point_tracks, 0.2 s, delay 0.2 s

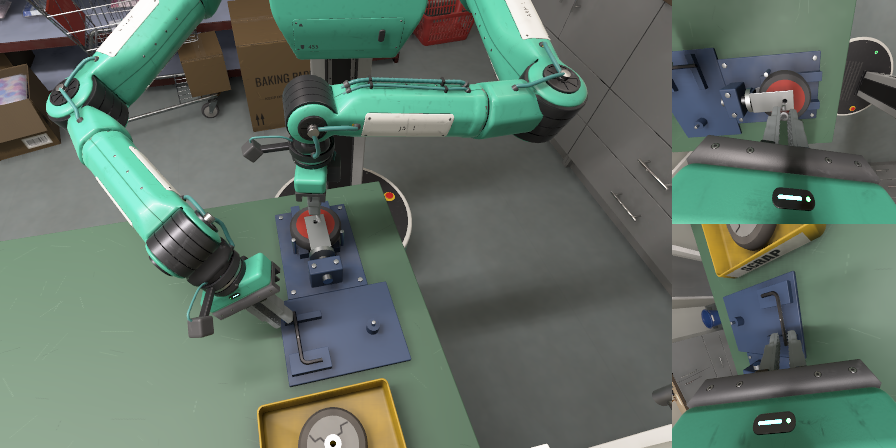R -91 151 652, 52 61 60, -85 45 29, 13. L -38 -36 723, -1 59 81, 4 -81 59, 12. Base. Camera 673, 1 -60 -80
0: (229.0, 277.2, 0.580)
1: (287.4, 312.1, 0.647)
2: (271.1, 319.8, 0.657)
10: (311.2, 154.8, 0.626)
11: (314.6, 196.5, 0.732)
12: (313.3, 210.2, 0.713)
base: (0.000, 0.000, 0.000)

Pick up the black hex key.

0: (228.8, 277.4, 0.580)
1: (287.3, 312.3, 0.647)
2: (271.0, 320.0, 0.657)
10: (310.9, 157.5, 0.630)
11: (314.2, 201.0, 0.733)
12: (313.3, 209.6, 0.721)
